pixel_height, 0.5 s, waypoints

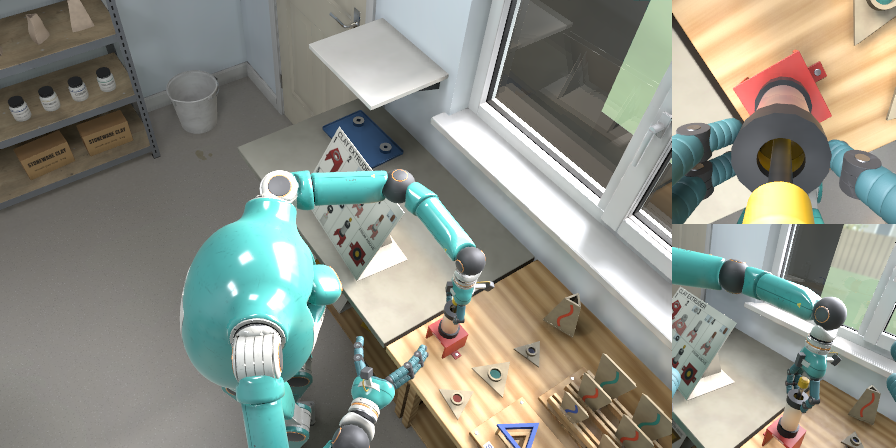R 129 1220 640, 38 7 92, 89 -29 -35, 126, tips 0 -75 146, 12 74 147, -12 74 147. L 343 1480 895, -1 100 1, 0 1 -100, 49, tips 0 33 145, 12 -33 146, -12 -33 146. Base. Camera 1665, 1 78 63, 100 -1 0

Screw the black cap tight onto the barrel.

R389348445 L453309187500628500485t500471490i500523494m500524494 B500500500
